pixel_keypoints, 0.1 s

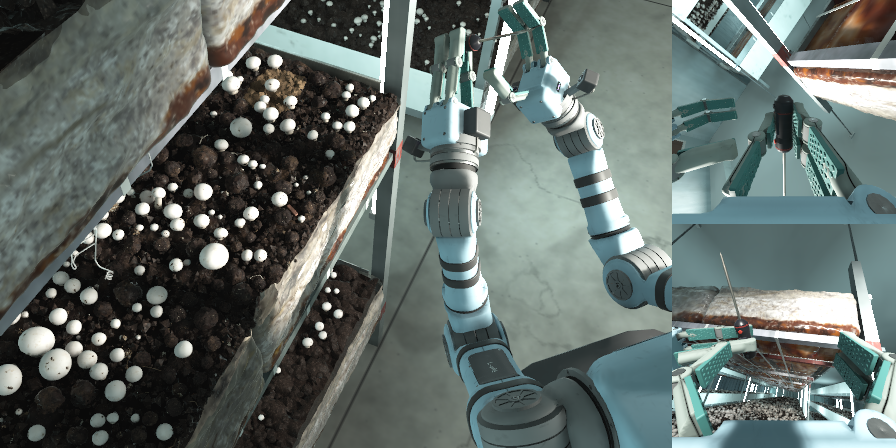R 234 -267 1031, -66 -54 -52, 34 -83 44, 120. L 166 -239 985, 6 -97 22, -74 -20 -65, 20. Camera 2116, 0 -61 -79

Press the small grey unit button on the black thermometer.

R691305518638280520661178518 L616362500611232503626244498
